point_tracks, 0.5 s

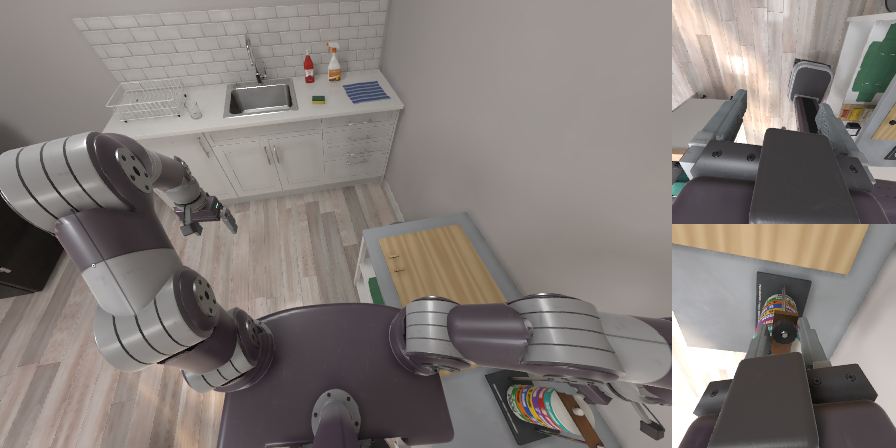R 623 430 617, 0 56 83, 85 -43 29, 39. L -357 16 668, 0 55 83, 100 -5 3, 94. Base. Camera 997, 0 -55 -83
0: (605.0, 380.4, 0.517)
1: (555.3, 386.1, 0.608)
2: (567.4, 372.5, 0.625)
10: (194.2, 202.9, 0.568)
11: (234.7, 227.3, 0.670)
12: (195.8, 229.2, 0.666)
base: (0.000, 0.000, 0.000)

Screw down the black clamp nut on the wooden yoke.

0: (605.1, 380.6, 0.517)
1: (559.0, 382.1, 0.613)
2: (563.8, 376.4, 0.620)
10: (194.2, 202.9, 0.568)
11: (234.7, 227.2, 0.670)
12: (195.8, 229.2, 0.666)
